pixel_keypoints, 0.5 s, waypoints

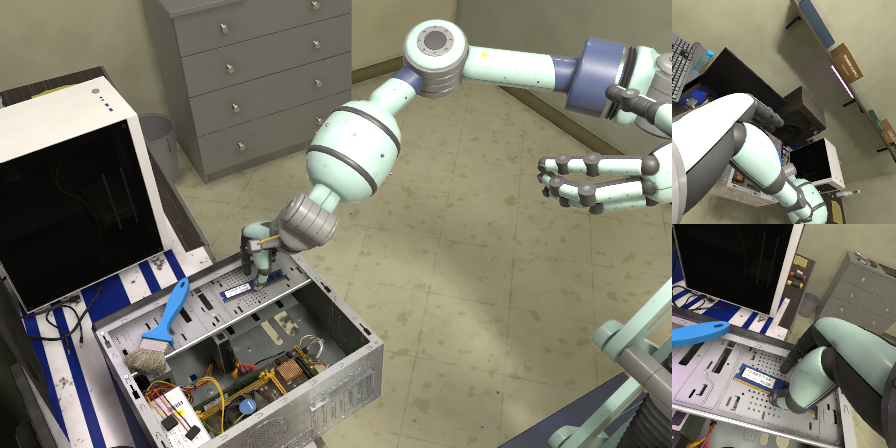R -141 89 1069, -22 79 57, -47 -59 65, 13, tips 15 27 124, 15 67 125, 6 43 74, -10 40 66. L 241 -90 610, -67 -35 66, 67 -68 31, 96, tips 15 12 123, 21 -106 124, 4 -106 125, -13 -107 122. Camera 1598, -1 -73 -68

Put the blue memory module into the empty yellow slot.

R426497502420592502411570504t500500500i500501500m500500501r500500499 L868413501778304500713416500
